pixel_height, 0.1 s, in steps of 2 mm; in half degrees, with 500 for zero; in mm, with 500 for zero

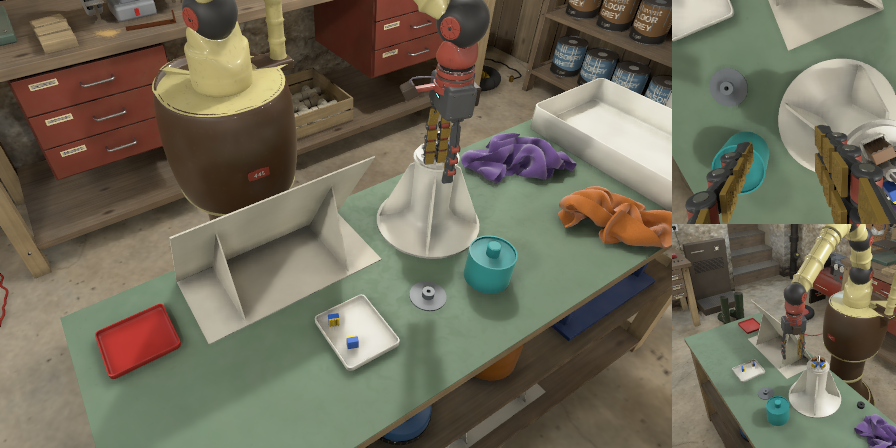R 195 597 803, 0 100 -1, -21 1 98, 56. Camera 1637, -1 68 73, 100 2 0

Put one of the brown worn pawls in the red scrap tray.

R442138533501500500500
